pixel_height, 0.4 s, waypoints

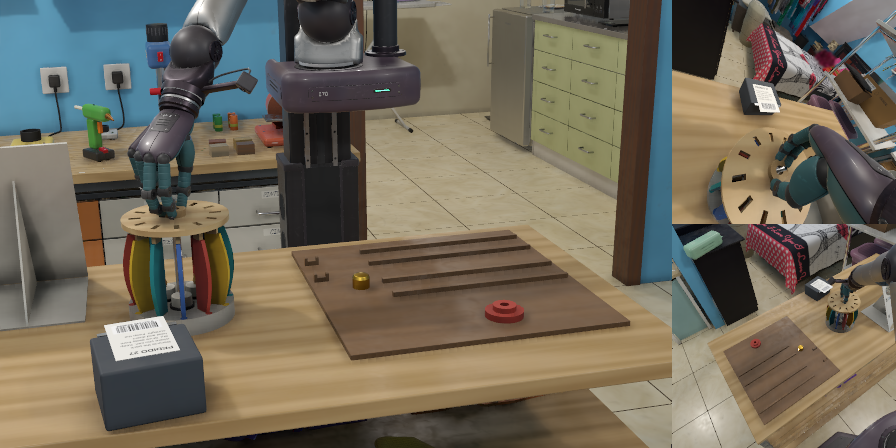R -246 387 1324, 0 100 1, -41 1 -91, 23, tips 15 26 124, 24 64 125, 6 63 125, -10 43 56, -22 42 51. Base. Camera 561, -1 30 95, 100 3 0

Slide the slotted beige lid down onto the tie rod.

R173211164500500500485t502515496i499493498m500495498r500500500l501499500
